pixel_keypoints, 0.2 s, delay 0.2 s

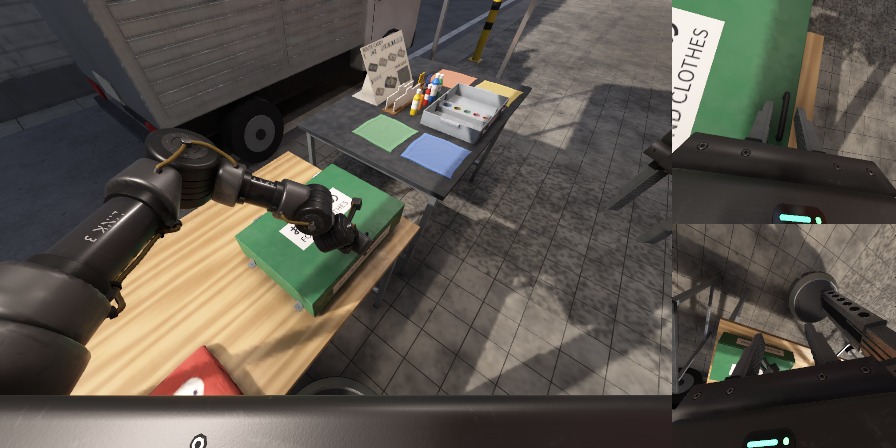R 443 -9 370, -15 67 73, 0 74 -68, 56. L 76 43 739, 40 11 91, 76 51 -40, 30. Base. Head 0 52. Camera 1541, 0 -61 -79

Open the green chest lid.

R882382500 L510516501527523509522518492 B500500500
